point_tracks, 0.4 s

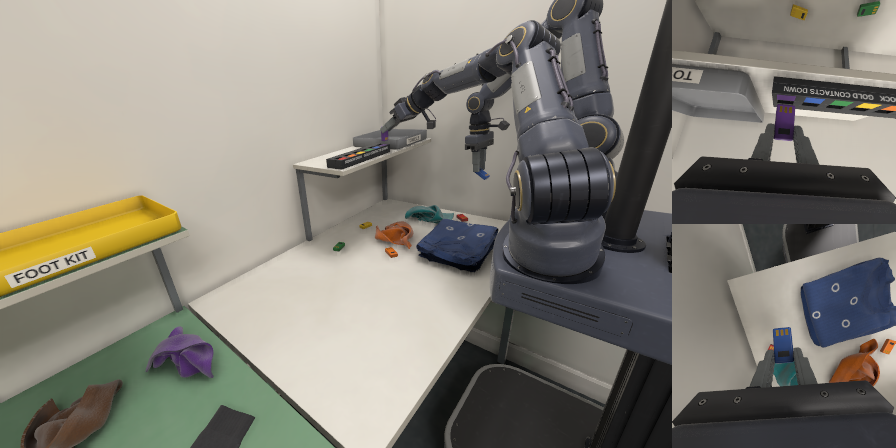R 521 -205 1116, 14 93 34, -79 31 -53, 27. L 184 -346 1106, -55 34 76, -67 37 -64, 27. Base. Camera 563, -9 -91 -41
0: (478.6, 132.6, 1.076)
1: (481.4, 165.2, 1.129)
2: (474.5, 168.0, 1.104)
10: (410.4, 106.2, 1.015)
11: (382.3, 128.3, 1.091)
12: (389.6, 126.1, 1.121)
base: (0.000, 0.000, 0.000)

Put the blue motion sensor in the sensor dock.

0: (479.0, 125.3, 1.068)
1: (472.5, 158.1, 1.134)
2: (469.7, 159.3, 1.122)
10: (410.4, 106.2, 1.015)
11: (384.4, 127.7, 1.100)
12: (387.6, 126.8, 1.113)
